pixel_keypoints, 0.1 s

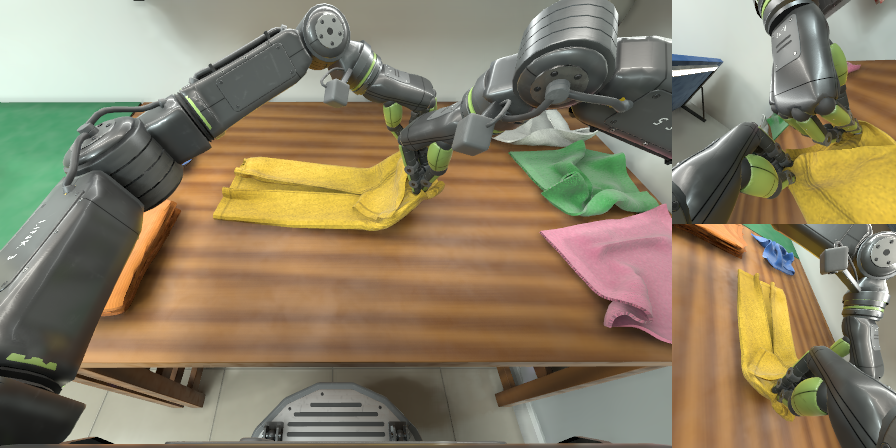R 130 -60 438, 13 63 77, -71 -48 51, 0, tips 11 45 124, 22 48 125, 2 49 125, -13 47 122, -28 49 109. L 137 -143 503, 30 57 77, -95 14 28, 0, tips 14 -36 125, 22 -51 126, 2 -52 126, -13 -47 122, -28 -49 109. Base. Head 0 52. Camera 399, 0 -62 -78

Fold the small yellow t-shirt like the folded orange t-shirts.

R579313469581432473570424475t509538477i496477488m503489494r500500500l500500500 L554264482565367479574363480t507457476i496525487m503513493r500500500l500500500 B500500500 E501500
